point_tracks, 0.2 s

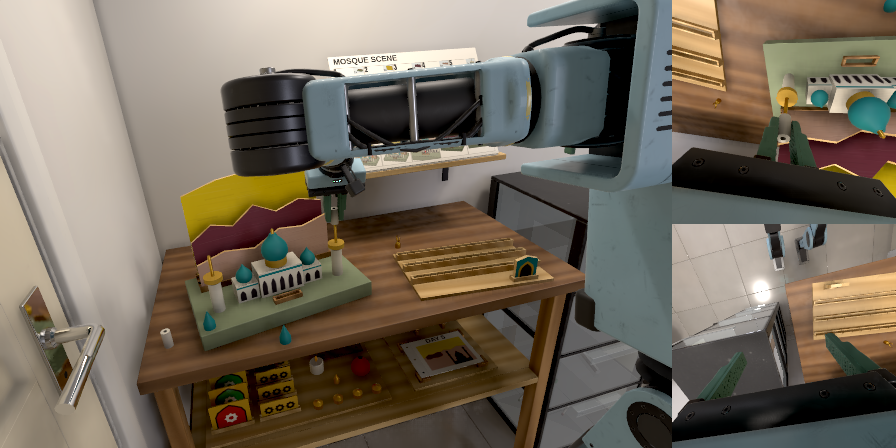R 555 -171 873, 5 91 41, -96 16 -23, 110. L -4 -21 849, -2 72 70, -98 13 -16, 16. Base. Camera 513, -5 -91 -41
0: (604.6, 85.5, 0.823)
1: (616.3, 140.4, 0.888)
2: (567.5, 147.4, 0.858)
10: (334.1, 166.5, 0.766)
11: (324.7, 214.3, 0.847)
12: (341.4, 212.1, 0.852)
base: (0.000, 0.000, 0.000)

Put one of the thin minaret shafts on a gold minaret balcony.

0: (604.8, 85.4, 0.823)
1: (616.4, 140.3, 0.888)
2: (567.6, 147.3, 0.858)
10: (334.3, 168.8, 0.768)
11: (328.6, 215.7, 0.850)
12: (338.0, 214.4, 0.853)
